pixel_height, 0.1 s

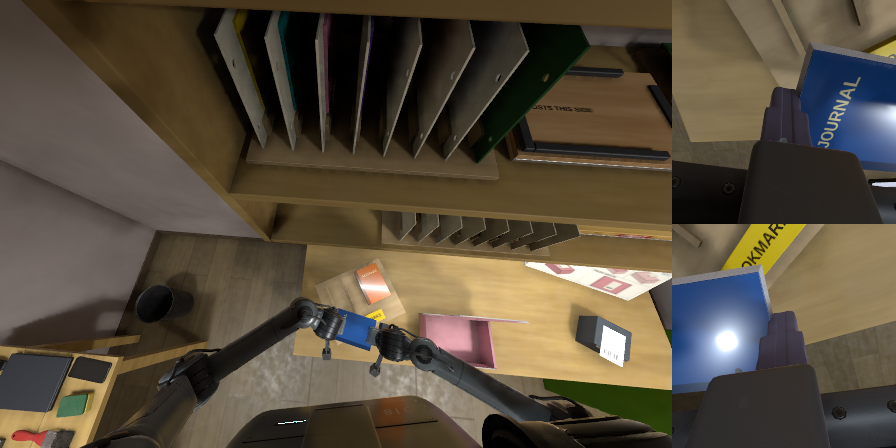R 144 895 -82, -6 100 1, 96 6 -27, 0. L -14 893 -35, 5 100 0, 96 -5 -27, 0. Base. Head -5 69. Camera 1008, 0 93 36, 100 0 0

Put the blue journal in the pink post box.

R376337119501483503501 L337332119498483496501 B500500500
